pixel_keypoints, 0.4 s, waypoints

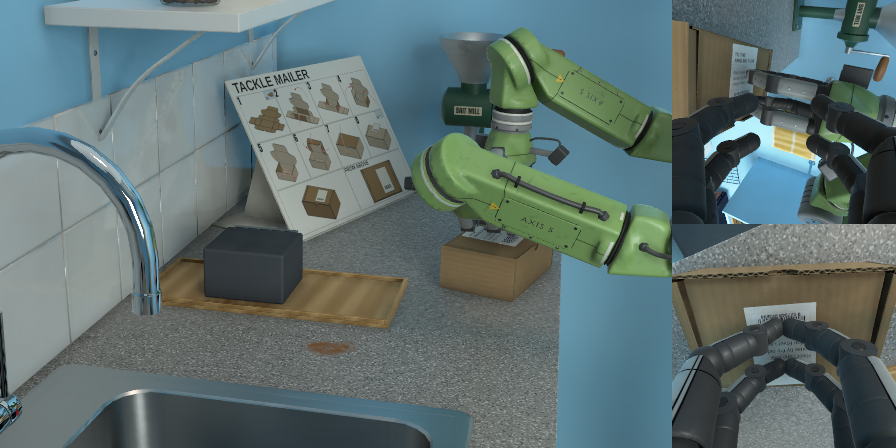R 255 0 1489, -4 95 32, -52 25 -82, 0, tips 19 -7 146, 18 6 146, -18 6 146, -18 -6 146. L 219 -45 1393, 33 6 94, 6 -100 5, 40, tips 18 28 147, 18 -28 147, -18 -28 146, -18 28 146. Base. Camera 532, 1 -95 -30

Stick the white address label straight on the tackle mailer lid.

R678348519667452531656464508t500478501i500523501m500522501r500477501 L635439500651423500650479500t500499500i500500500m500500500r500500500 B500500500
